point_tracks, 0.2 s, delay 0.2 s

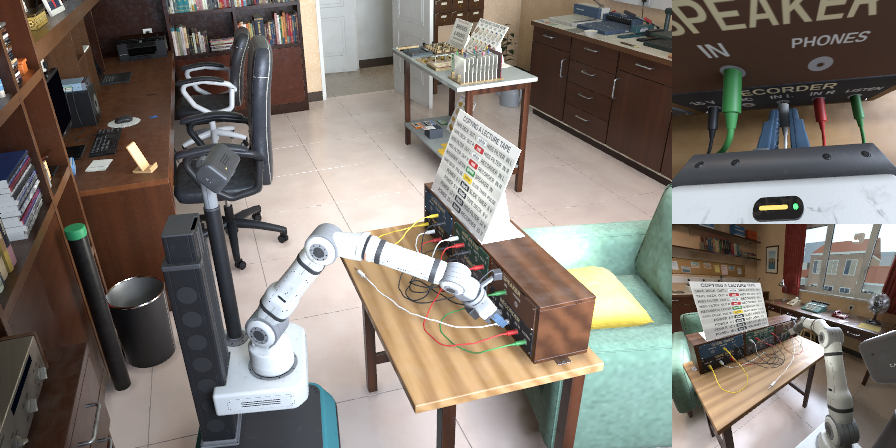R 465 273 1695, 67 58 47, 23 44 -87, 12. Camera 1862, -7 -88 -47
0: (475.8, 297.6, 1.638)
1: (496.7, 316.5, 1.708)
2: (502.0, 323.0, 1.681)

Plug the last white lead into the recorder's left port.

0: (478.1, 297.3, 1.641)
1: (500.2, 317.0, 1.706)
2: (503.6, 321.2, 1.688)
